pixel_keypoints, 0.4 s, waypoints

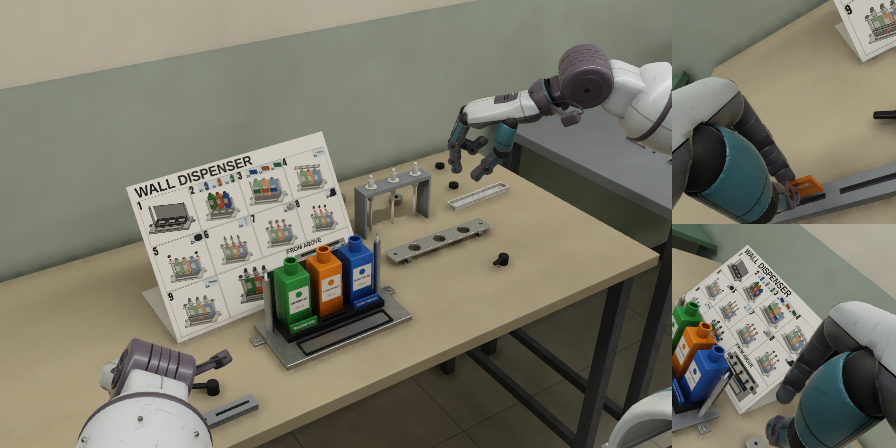R 239 -102 1291, -25 78 57, -92 -38 12, 5, tips 21 40 153, 24 76 155, 9 54 93. L -293 299 1074, -4 79 61, 68 47 -57, 0, tips 21 -49 153, 25 -67 155, 9 -55 79. Base. Camera 1671, -2 -85 -52

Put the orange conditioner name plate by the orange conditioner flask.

R655328500638419500623410500t500500500i500500501m500500500 L406684498408764506401751505t502488496i502513495m500500500 B500500500
